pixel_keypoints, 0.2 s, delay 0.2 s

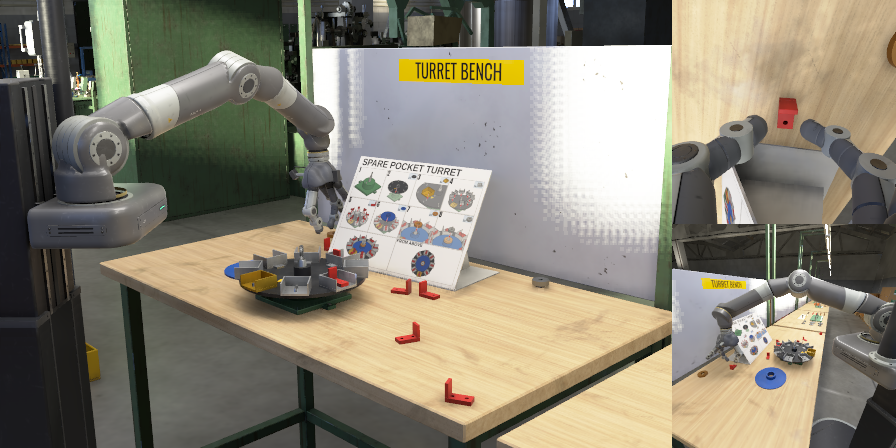R -31 -2 2234, 9 97 21, 60 -22 77, 31, tips 0 -28 176, 30 125 157, 0 26 178, -30 122 159. Base. Camera 1450, -3 -97 -23

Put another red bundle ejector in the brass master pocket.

R485440503484506504494500501t500500500i500500500m500500500r500503497 B500500500
